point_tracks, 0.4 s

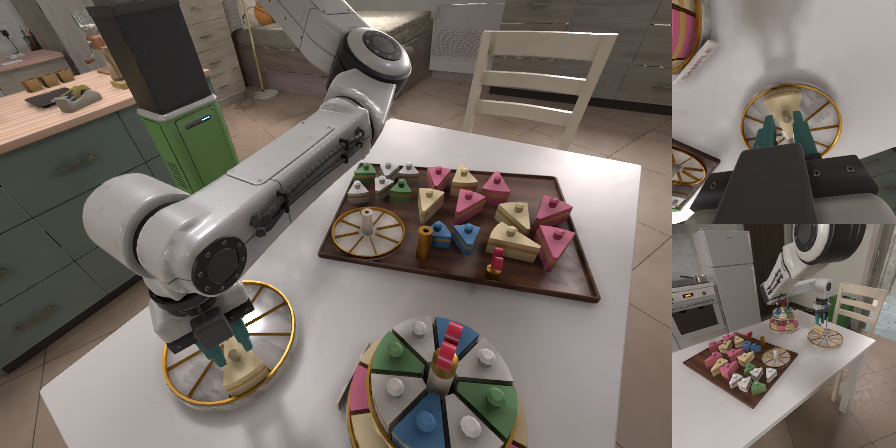R -142 165 419, 10 74 66, -84 42 -35, 26. Base. Camera 484, -10 -74 -66
0: (194.7, 292.3, 0.340)
1: (246.1, 335.6, 0.427)
2: (213.4, 354.8, 0.411)
base: (0.000, 0.000, 0.000)

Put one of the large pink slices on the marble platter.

0: (244.4, 242.2, 0.332)
1: (287.2, 293.4, 0.423)
2: (253.3, 319.0, 0.398)
